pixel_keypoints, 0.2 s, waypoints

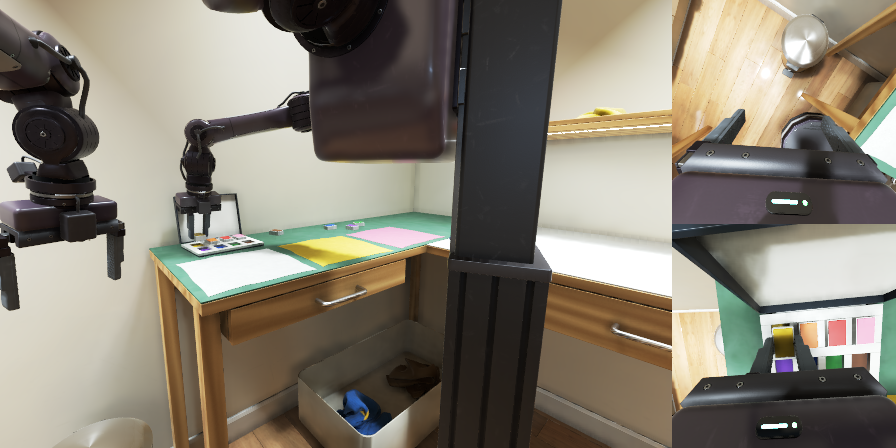R -403 26 903, -18 92 35, 73 -12 67, 29. L -382 85 440, -16 96 25, 44 -15 89, 110. Base. Camera 1031, 0 -99 -17

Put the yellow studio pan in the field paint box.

R361457499354516503367513496 L229465501282567501171612501 B500500500
